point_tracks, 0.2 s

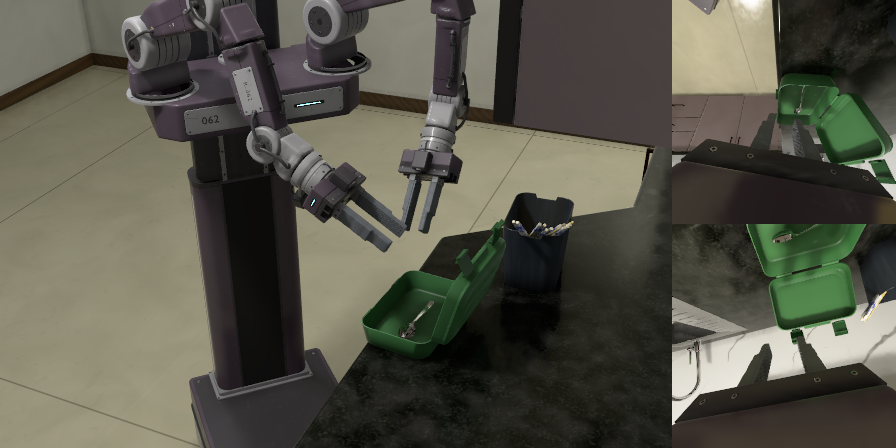R 91 19 1449, 78 61 -16, 50 -44 74, 44. L 152 2 1672, -26 95 -17, 80 12 -59, 30. Camera 979, -3 -87 -50
0: (333.8, 190.8, 1.468)
1: (380.8, 243.3, 1.425)
2: (398.3, 225.8, 1.473)
10: (429.4, 165.4, 1.692)
11: (425.3, 225.6, 1.657)
12: (403.1, 222.5, 1.687)

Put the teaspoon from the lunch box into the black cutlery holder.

0: (333.8, 191.7, 1.467)
1: (380.9, 244.2, 1.425)
2: (398.4, 226.7, 1.472)
10: (437.8, 179.7, 1.652)
11: (432.7, 241.8, 1.620)
12: (410.0, 237.5, 1.643)
